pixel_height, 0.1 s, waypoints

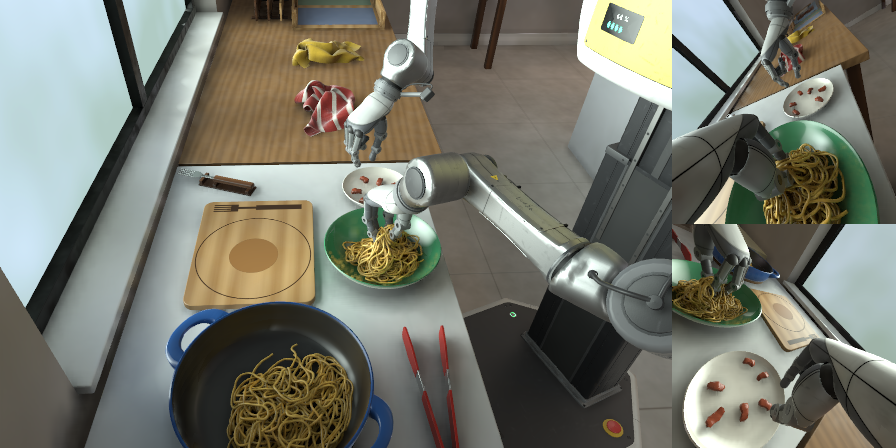R 79 636 972, 0 100 0, -82 0 -57, 14, tips 15 29 134, 16 72 135, 7 47 81, -11 43 72. L 112 644 717, 0 100 0, 55 0 -84, 0, tips 17 -40 133, 25 -54 136, 2 -53 136, -11 -49 130. Base. Camera 705, 1 65 76, 100 -2 0

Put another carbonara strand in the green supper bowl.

R364158068500501501500t500499500i501501500m500500500r500500500 L387234061500500499500t500489495i499502497m504498498r500487503 B500500500
